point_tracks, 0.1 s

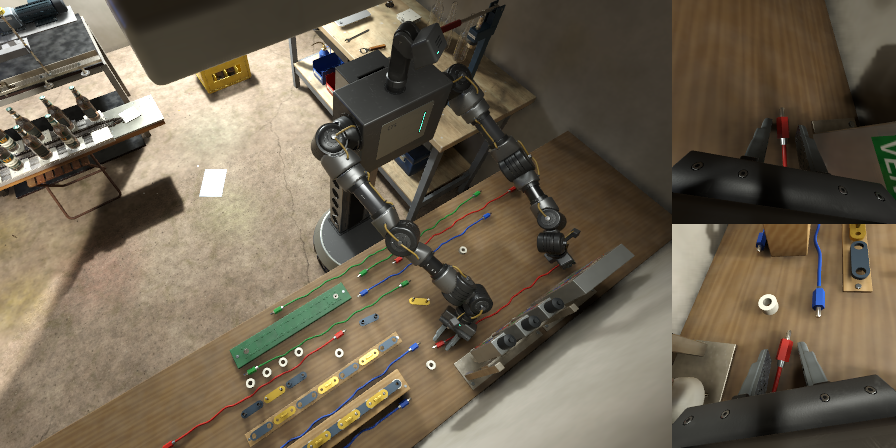R 364 404 1230, -42 80 43, -77 -56 29, 38. L 877 140 1376, 65 36 67, 24 74 -63, 33. Base. Camera 2145, 1 -48 -88
0: (461.1, 316.8, 1.179)
1: (448.5, 346.5, 1.222)
2: (434.0, 335.4, 1.239)
10: (556.2, 249.7, 1.296)
11: (568.4, 265.1, 1.359)
12: (559.5, 253.9, 1.393)
base: (0.000, 0.000, 0.000)

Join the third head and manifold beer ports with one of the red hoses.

0: (460.9, 317.1, 1.181)
1: (443.6, 343.0, 1.229)
2: (438.5, 339.2, 1.235)
10: (555.7, 250.1, 1.298)
11: (565.1, 261.9, 1.371)
12: (561.7, 257.7, 1.384)
